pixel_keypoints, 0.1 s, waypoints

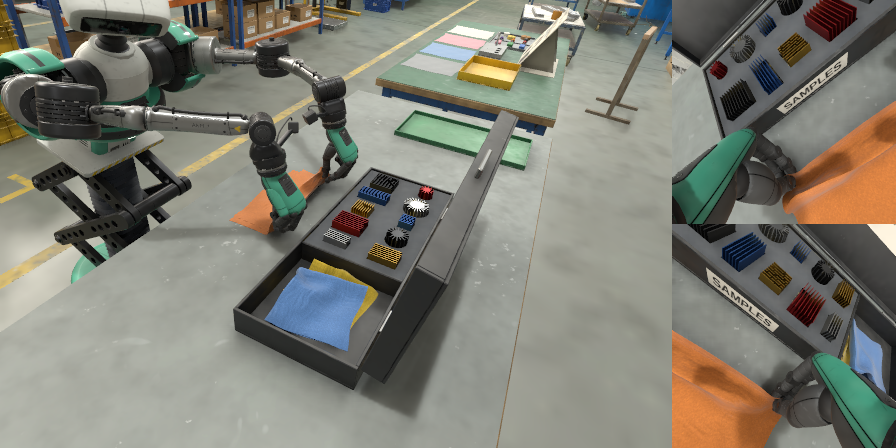R -125 -2 921, -40 62 67, 80 60 -8, 0, tips 16 41 125, 24 52 126, 7 50 125, -10 43 56, -22 42 51. L -19 -124 1099, -41 61 68, -80 -60 7, 0, tips 16 -40 125, 24 -52 126, 6 -48 125, -10 -43 57, -22 -41 51. Base. Camera 588, 8 -80 -60

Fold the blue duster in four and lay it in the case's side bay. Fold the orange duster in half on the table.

R460440500438491500447502500t500505496i499501498m499504498r500499505l501499504 L511376500489424501495431501t500495496i499498498m500494498r500501503l501501505 B500500500
